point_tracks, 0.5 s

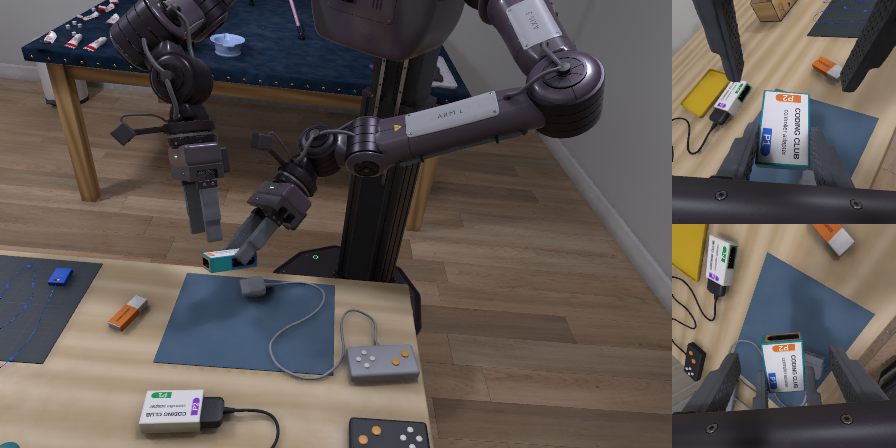R -189 7 684, 10 98 18, -50 -11 86, 80. L -146 41 712, -59 77 -25, -51 -11 86, 44. Camera 570, 11 -79 -60
0: (191.3, 144.1, 0.662)
1: (213.9, 232.2, 0.642)
2: (195.4, 223.9, 0.727)
10: (286.9, 190.5, 0.742)
11: (230.8, 246.9, 0.739)
12: (244.9, 253.8, 0.684)

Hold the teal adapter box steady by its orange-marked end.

0: (194.7, 166.2, 0.665)
1: (215.4, 253.6, 0.652)
2: (199.7, 244.4, 0.723)
10: (287.0, 190.5, 0.742)
11: (231.9, 247.4, 0.735)
12: (243.8, 253.2, 0.689)
